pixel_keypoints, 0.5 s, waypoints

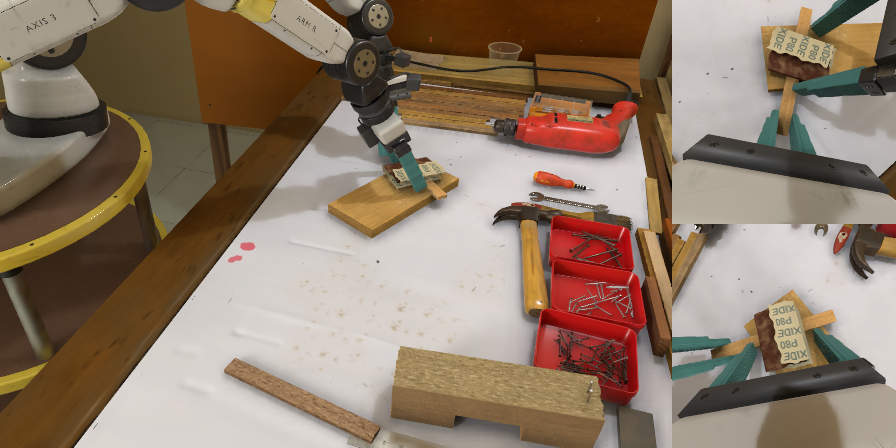R 137 -105 1138, 43 63 64, 33 55 -77, 98. L 113 -157 1232, 17 96 22, -91 24 -34, 20. Camera 622, 0 -81 -59

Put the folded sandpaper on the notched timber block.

R546350501561404487578432516 L543301500548389503557385497
